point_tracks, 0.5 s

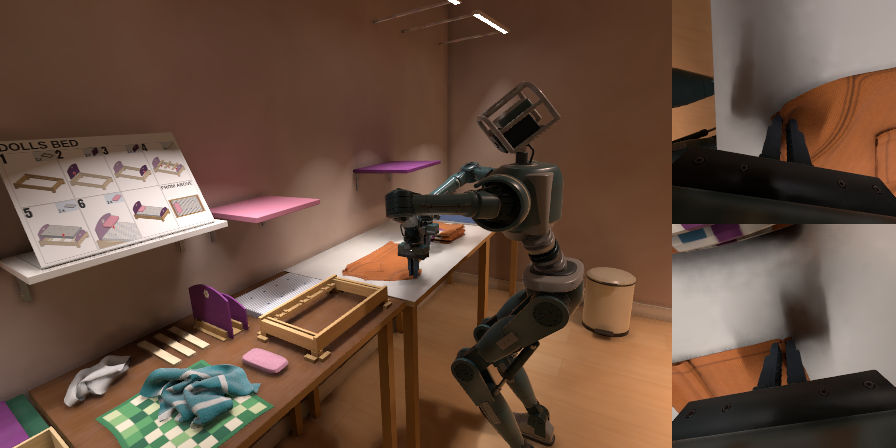R 423 113 1746, 7 97 25, 79 10 -60, 8. L 303 196 1452, 7 97 24, -78 -10 62, 9. Base. Camera 1362, -7 -97 -25
0: (424.8, 222.3, 1.716)
1: (422.2, 246.6, 1.754)
2: (427.9, 247.4, 1.737)
10: (411.9, 243.9, 1.423)
11: (409.4, 272.5, 1.461)
12: (416.1, 273.8, 1.443)
base: (0.000, 0.000, 0.000)

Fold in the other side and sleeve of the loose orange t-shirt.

0: (424.3, 222.0, 1.717)
1: (422.5, 246.5, 1.753)
2: (427.5, 247.1, 1.738)
10: (411.4, 242.3, 1.423)
11: (409.3, 271.1, 1.459)
12: (415.2, 272.2, 1.444)
